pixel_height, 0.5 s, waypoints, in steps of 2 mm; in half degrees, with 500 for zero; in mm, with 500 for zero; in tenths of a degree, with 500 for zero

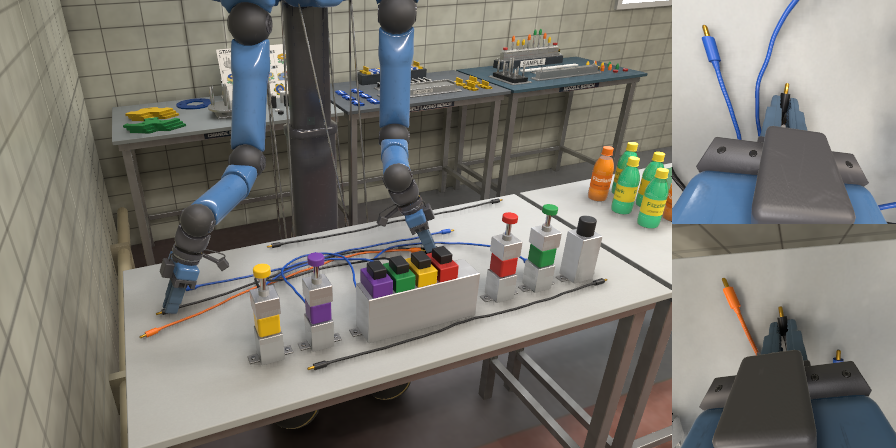R -408 751 1026, -37 91 -20, -47 1 88, 12. L 243 750 1286, 42 91 -3, -6 0 -100, 12. Base. Camera 1629, -1 47 88, 100 2 0

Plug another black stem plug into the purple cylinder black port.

R188280485493454495488 L423229479493537503488 B500500500
